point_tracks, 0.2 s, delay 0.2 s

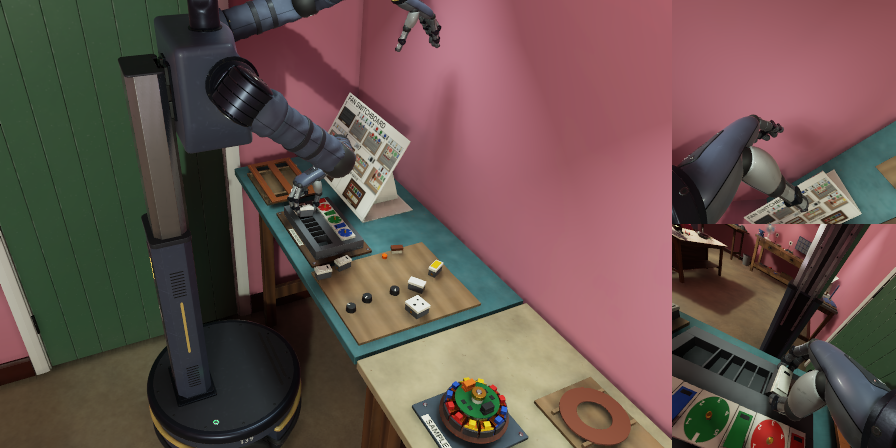R -95 -48 1793, -9 94 33, -90 7 -42, 36, tips 16 21 124, 24 73 125, 6 73 125, -10 43 56, -22 42 51. L 222 -484 1552, -3 82 57, -91 21 -35, 96, tips 15 12 123, 21 -106 124, 4 -106 125, -13 -107 122, -28 -104 102. Base. Camera 1853, 3 -82 -57
0: (307.4, 170.3, 1.754)
1: (312.9, 207.1, 1.805)
2: (296.2, 208.0, 1.781)
3: (0.016, 0.021, 0.124)
4: (0.024, 0.073, 0.125)
5: (0.006, 0.073, 0.125)
6: (-0.010, 0.043, 0.056)
7: (-0.022, 0.042, 0.051)
10: (422.0, -2.1, 1.483)
11: (398.1, 46.3, 1.532)
12: (435.0, 42.0, 1.572)
13: (0.015, 0.012, 0.123)
14: (0.021, -0.106, 0.124)
15: (0.004, -0.106, 0.125)
16: (-0.013, -0.107, 0.122)
17: (-0.028, -0.104, 0.102)
base: (0.000, 0.000, 0.000)

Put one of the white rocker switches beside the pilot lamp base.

0: (305.7, 176.8, 1.729)
1: (310.5, 209.7, 1.801)
2: (298.2, 212.0, 1.785)
3: (0.017, 0.046, 0.117)
4: (0.022, 0.059, 0.122)
5: (0.006, 0.060, 0.121)
7: (-0.021, 0.041, 0.051)
10: (422.0, -2.1, 1.484)
11: (398.1, 46.4, 1.532)
12: (435.1, 42.1, 1.573)
